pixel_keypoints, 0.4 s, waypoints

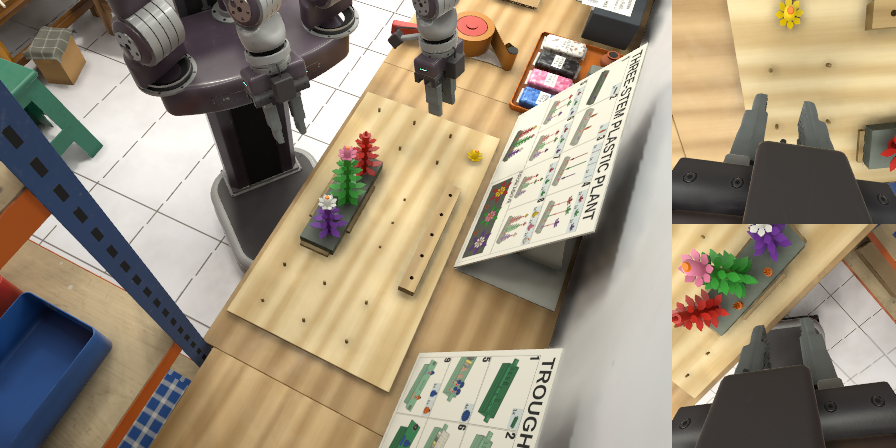R -81 -163 873, 16 70 69, -88 42 -22, 32. L 214 -244 1020, 20 64 74, -67 64 -37, 32. Camera 873, -1 -50 -87

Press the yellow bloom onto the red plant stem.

R357290538391369539363381543 L628295509631380502642355504
